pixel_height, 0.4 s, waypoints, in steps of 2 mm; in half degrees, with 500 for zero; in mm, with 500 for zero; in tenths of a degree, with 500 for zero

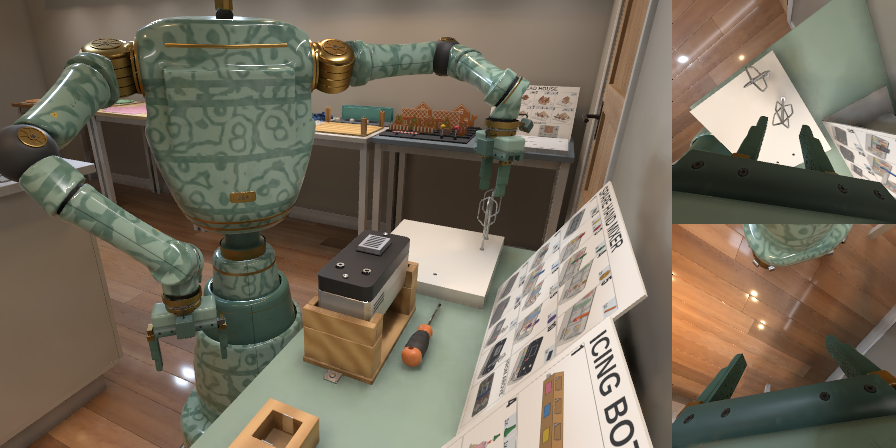R -281 566 679, 0 100 0, 96 0 29, 110. L 354 296 930, 0 100 0, 30 0 -95, 45. Base. Camera 1283, 0 38 92, 100 0 0

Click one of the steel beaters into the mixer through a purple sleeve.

R191356359 L486218455500499500497 B500500500
